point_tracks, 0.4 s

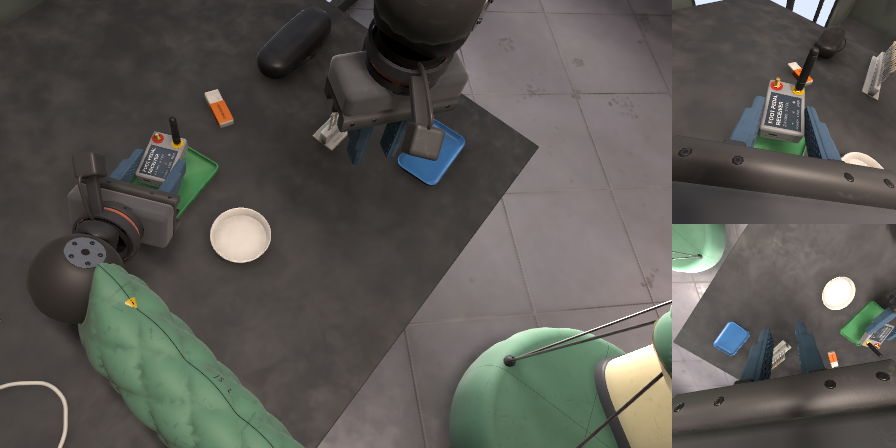R 37 -79 570, -15 44 89, -94 23 -26, 26. L -227 -75 715, 13 -62 77, 97 24 3, 44. Camera 700, 14 -43 -89
0: (401.4, 64.6, 0.463)
1: (392.5, 141.4, 0.576)
2: (350.7, 150.1, 0.563)
10: (115.7, 222.4, 0.622)
11: (181.5, 170.6, 0.716)
12: (132.3, 158.2, 0.714)

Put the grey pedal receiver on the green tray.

0: (401.2, 64.7, 0.463)
1: (392.4, 141.6, 0.576)
2: (350.5, 150.2, 0.563)
10: (117.2, 222.7, 0.624)
11: (178.6, 170.1, 0.718)
12: (137.1, 159.7, 0.717)
